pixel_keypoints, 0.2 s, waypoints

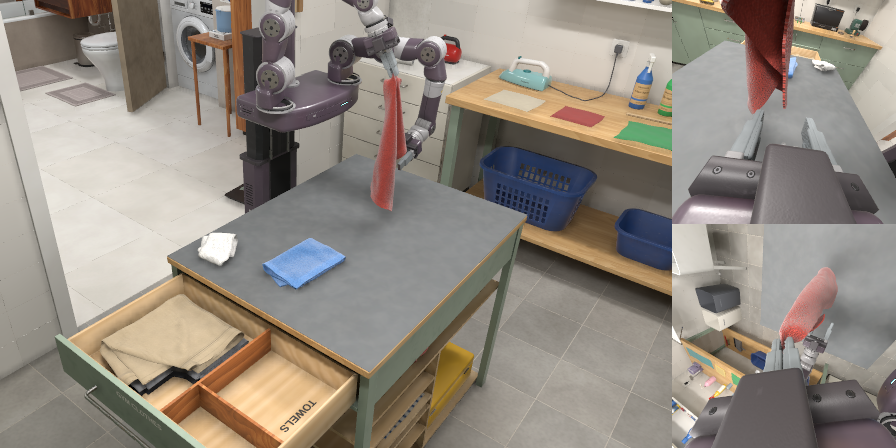R 174 -462 1823, 39 84 37, -88 22 42, 5. L 198 -215 2097, -58 65 -49, -80 -35 49, 56. Base. Camera 1911, 4 -85 -52

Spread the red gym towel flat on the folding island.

R542216500561269499551275501 L569381493541405491560415490
